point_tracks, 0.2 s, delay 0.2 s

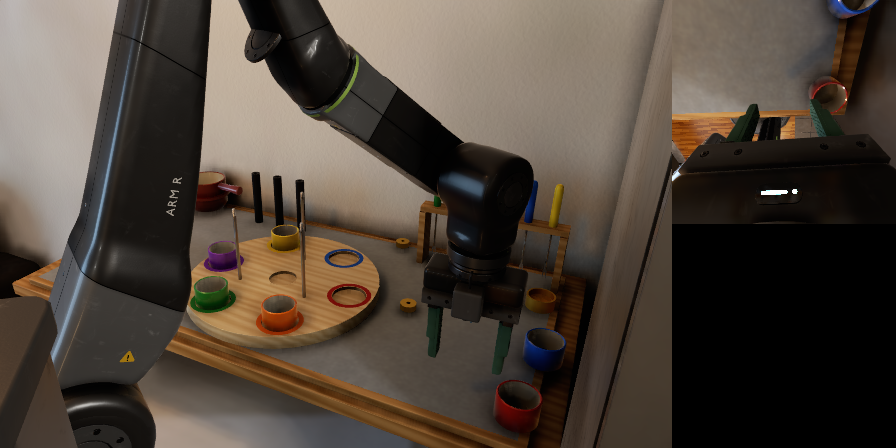R 161 161 662, 0 91 42, 91 17 -37, 68. Base. Camera 511, -1 -91 -42
0: (475.3, 268.0, 0.612)
1: (429.8, 343.3, 0.679)
2: (500.9, 362.0, 0.646)
base: (0.000, 0.000, 0.000)

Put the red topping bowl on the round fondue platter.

0: (534.7, 290.6, 0.585)
1: (482.5, 365.7, 0.654)
2: (559.1, 388.2, 0.617)
